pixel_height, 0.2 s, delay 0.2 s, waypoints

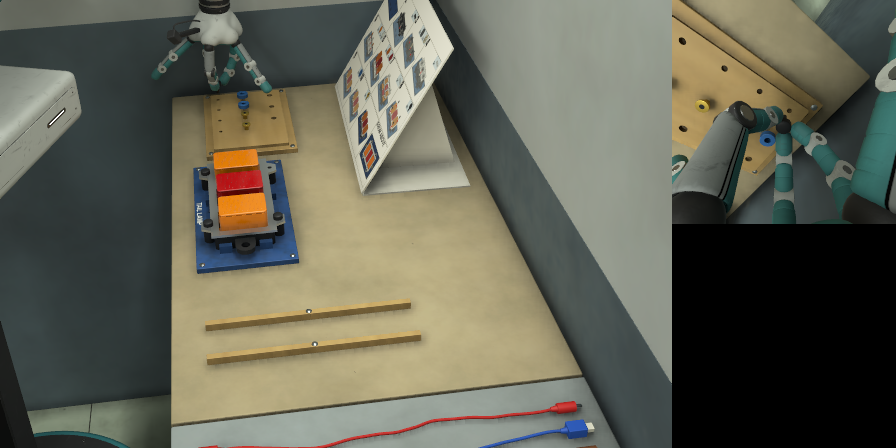R -261 836 1737, -7 100 -1, 16 2 99, 14, tips 0 -15 147, 113 -37 129, 9 12 146, -9 12 147, -110 -36 132. Base. Camera 901, -2 57 82, 100 3 0

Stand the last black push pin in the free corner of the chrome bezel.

R220078084500501500499t500500500i499500500m500500500r500500500l496499496 B500500500
